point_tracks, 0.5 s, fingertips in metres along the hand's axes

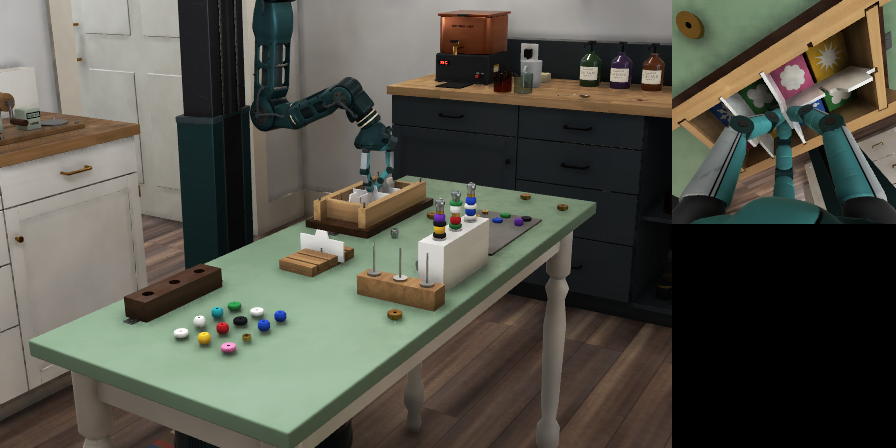R 94 -98 2175, -1 98 21, -100 -2 4, 1, tips 0 -6 153, 11 6 153, -7 4 152. Base. Camera 644, -2 -95 -30
0: (373.1, 137.2, 2.150)
1: (376.3, 184.4, 2.175)
2: (368.0, 184.3, 2.176)
3 thumb: (0.000, -0.006, 0.153)
4 index: (0.011, 0.006, 0.153)
5 middle: (-0.007, 0.004, 0.152)
base: (0.000, 0.000, 0.000)

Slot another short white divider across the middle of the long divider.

0: (373.2, 137.5, 2.151)
1: (377.3, 184.7, 2.175)
2: (367.1, 184.5, 2.176)
3 thumb: (0.000, -0.009, 0.153)
4 index: (0.012, 0.007, 0.153)
5 middle: (-0.008, 0.005, 0.152)
